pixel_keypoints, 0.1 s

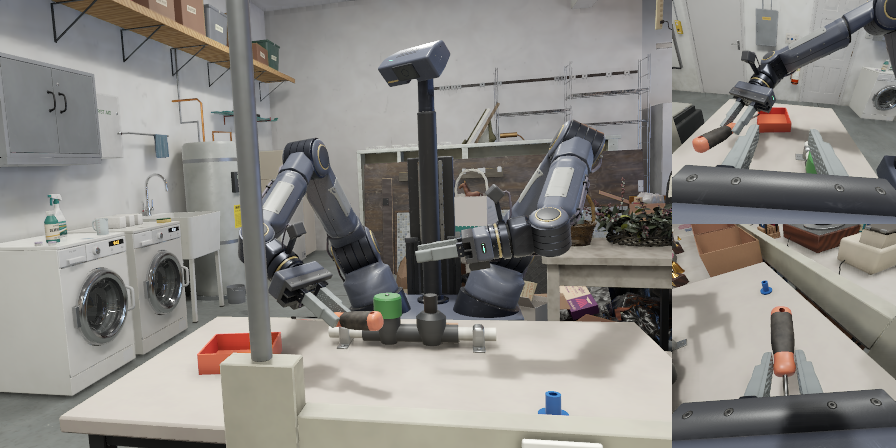R 3 159 937, 70 54 -47, -62 12 -78, 26. L 163 54 1010, -96 18 23, 21 -11 97, 59. Base. Camera 373, -5 -99 -10

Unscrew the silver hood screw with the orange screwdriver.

R459550525515598538506606542 L652525500 B500500500
